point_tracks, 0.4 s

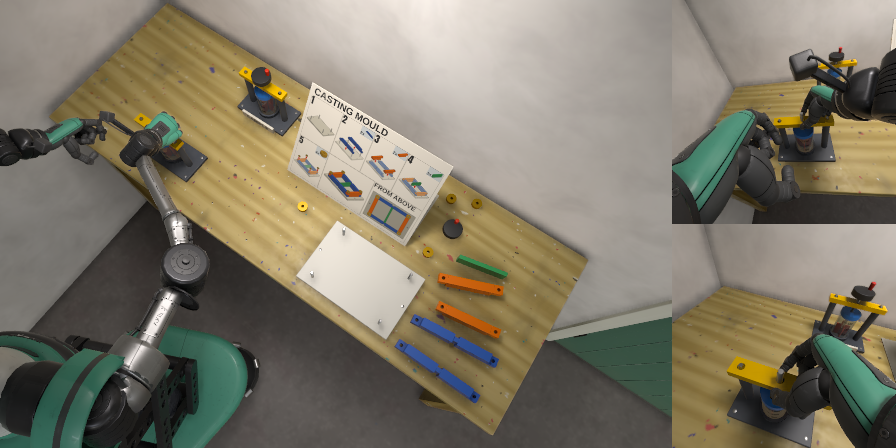R -490 -257 1284, -40 2 92, 59 -76 27, 12, tips 16 29 124, 16 67 125, 6 45 63, -10 43 56, -22 42 50. L -591 -191 1174, 44 35 83, -24 93 -27, 19, tips 17 -23 106, 17 -70 108, 6 -43 74, -10 -40 66, -21 -39 59. Base. Camera 1282, 0 -33 -95
0: (159.9, 120.5, 1.175)
1: (153.4, 134.2, 1.280)
2: (161.4, 126.0, 1.289)
3: (0.016, 0.029, 0.124)
4: (0.016, 0.067, 0.125)
5: (0.006, 0.045, 0.063)
6: (-0.010, 0.043, 0.056)
7: (-0.022, 0.042, 0.050)
10: (56.6, 122.0, 1.075)
11: (98.1, 154.2, 1.169)
12: (103.9, 140.6, 1.180)
13: (0.017, -0.023, 0.106)
14: (0.017, -0.070, 0.108)
15: (0.006, -0.043, 0.074)
16: (-0.010, -0.040, 0.066)
17: (-0.021, -0.039, 0.059)
base: (0.000, 0.000, 0.000)

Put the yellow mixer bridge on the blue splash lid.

0: (159.9, 120.6, 1.175)
1: (153.3, 134.4, 1.280)
2: (161.6, 126.0, 1.289)
3: (0.016, 0.028, 0.124)
4: (0.016, 0.068, 0.125)
5: (0.006, 0.045, 0.062)
10: (56.7, 122.0, 1.076)
11: (98.1, 154.3, 1.169)
12: (104.0, 140.5, 1.180)
13: (0.017, -0.022, 0.107)
17: (-0.021, -0.039, 0.060)
